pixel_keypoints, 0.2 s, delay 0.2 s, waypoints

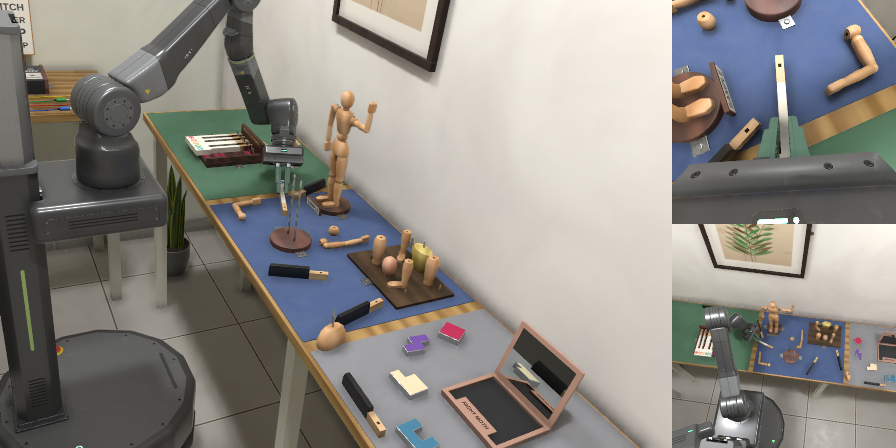R -150 -95 1735, -1 99 -13, -98 -4 -20, 11. Base. Camera 799, 13 -87 -48

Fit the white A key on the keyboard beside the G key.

R447379497449442496442442498 B500500500
